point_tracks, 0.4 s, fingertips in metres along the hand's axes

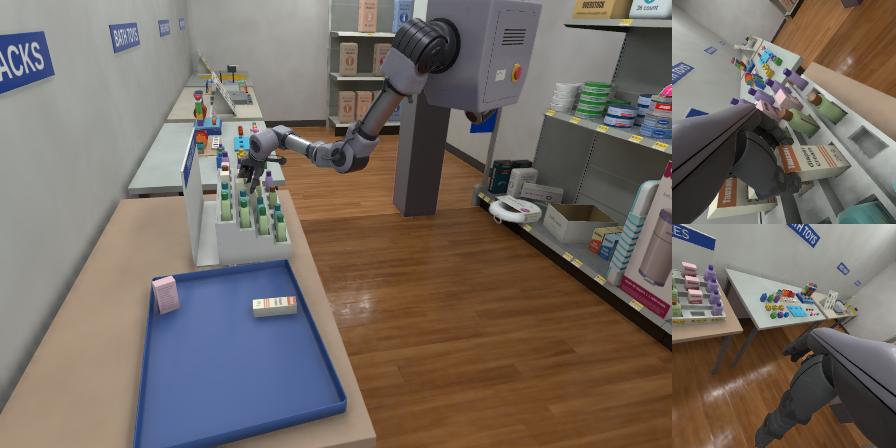R 242 -491 1628, -3 90 44, -71 -33 62, 96, tips 15 -12 123, 26 105 124, 5 106 125, -16 106 122, -40 102 103. L -306 -135 1515, -31 88 36, 23 44 -87, 38, tips 15 -18 125, 23 -71 126, 5 -71 126, -11 -40 66, -27 -38 59. Base. Camera 742, 3 -90 -44
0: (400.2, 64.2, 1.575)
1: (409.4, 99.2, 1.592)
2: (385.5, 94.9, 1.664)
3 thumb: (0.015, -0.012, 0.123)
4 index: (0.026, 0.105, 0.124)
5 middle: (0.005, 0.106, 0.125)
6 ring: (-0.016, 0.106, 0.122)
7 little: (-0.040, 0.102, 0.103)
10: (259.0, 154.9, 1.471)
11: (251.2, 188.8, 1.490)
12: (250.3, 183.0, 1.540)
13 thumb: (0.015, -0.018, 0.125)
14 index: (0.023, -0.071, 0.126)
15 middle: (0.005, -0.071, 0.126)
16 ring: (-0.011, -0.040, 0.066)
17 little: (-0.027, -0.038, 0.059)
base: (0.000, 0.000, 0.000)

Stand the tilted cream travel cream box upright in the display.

0: (400.1, 64.3, 1.575)
1: (409.3, 99.2, 1.592)
2: (385.5, 95.0, 1.664)
10: (260.8, 154.8, 1.472)
11: (251.9, 187.6, 1.496)
12: (251.3, 183.5, 1.533)
13 thumb: (0.016, -0.032, 0.122)
14 index: (0.023, -0.065, 0.124)
15 middle: (0.005, -0.066, 0.124)
16 ring: (-0.011, -0.040, 0.063)
17 little: (-0.027, -0.038, 0.057)
